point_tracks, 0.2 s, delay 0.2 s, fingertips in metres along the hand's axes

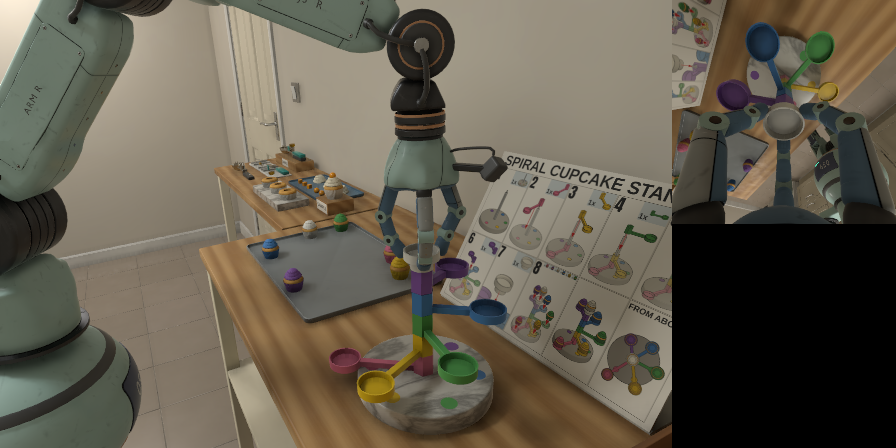R 112 35 628, 7 94 33, -90 21 -39, 41, tips 0 -29 147, 24 14 146, -26 14 147. Base. Camera 1344, -8 -94 -33
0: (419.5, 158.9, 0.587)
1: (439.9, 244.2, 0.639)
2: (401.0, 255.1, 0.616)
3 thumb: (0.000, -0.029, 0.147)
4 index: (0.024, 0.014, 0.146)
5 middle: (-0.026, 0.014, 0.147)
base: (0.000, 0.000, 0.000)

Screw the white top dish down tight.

0: (419.4, 158.1, 0.587)
1: (438.4, 247.0, 0.629)
2: (403.3, 250.6, 0.626)
3 thumb: (0.000, -0.020, 0.144)
4 index: (0.014, 0.009, 0.143)
5 middle: (-0.013, 0.007, 0.143)
